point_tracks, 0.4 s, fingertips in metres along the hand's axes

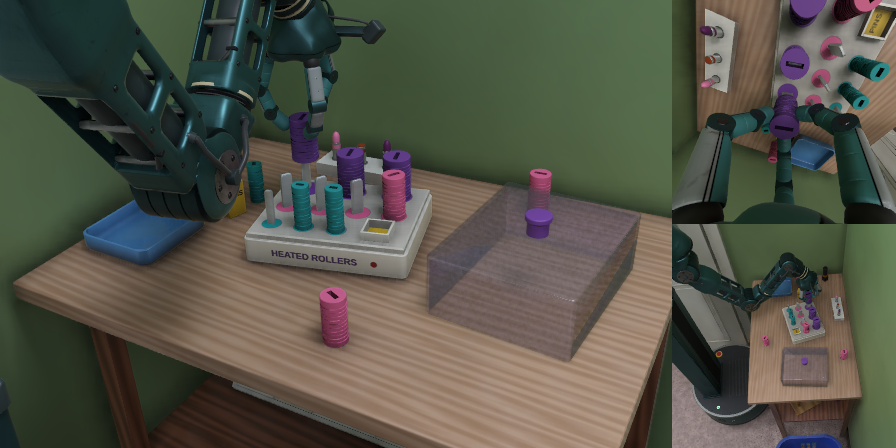R -42 -134 998, 2 84 55, -61 44 -66, 30, tips 0 -23 152, 21 12 152, -21 12 152. Camera 1309, -5 -87 -49
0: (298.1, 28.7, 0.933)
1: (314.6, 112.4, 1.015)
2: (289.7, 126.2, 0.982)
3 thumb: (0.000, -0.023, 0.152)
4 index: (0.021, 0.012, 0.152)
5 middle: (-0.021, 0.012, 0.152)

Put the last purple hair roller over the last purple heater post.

0: (298.2, 37.5, 0.937)
1: (311.0, 122.1, 1.014)
2: (293.7, 131.9, 0.991)
3 thumb: (0.000, -0.014, 0.149)
4 index: (0.011, 0.006, 0.147)
5 middle: (-0.012, 0.007, 0.148)
